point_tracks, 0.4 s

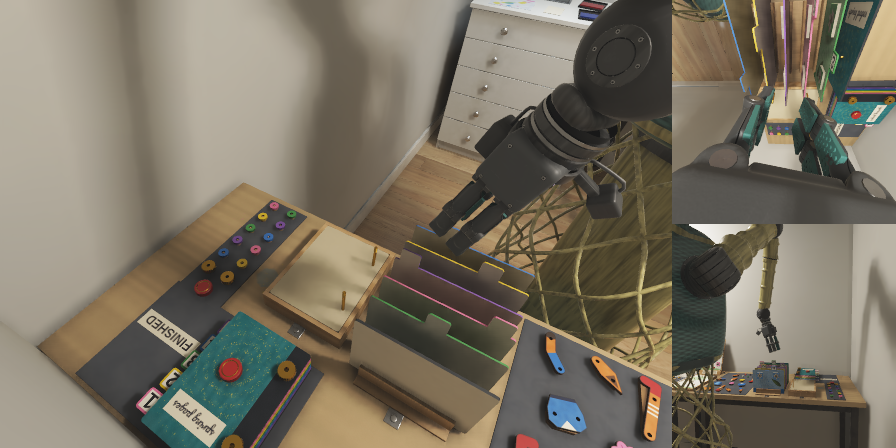R 155 0 437, -26 50 83, -76 43 -49, 36. Base. Camera 1375, 3 -69 -72
0: (533.4, 158.7, 0.338)
1: (476.0, 213.1, 0.451)
2: (449.1, 232.7, 0.424)
base: (0.000, 0.000, 0.000)

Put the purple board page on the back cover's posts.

0: (548.8, 172.0, 0.342)
1: (478.6, 220.0, 0.455)
2: (463.3, 247.9, 0.422)
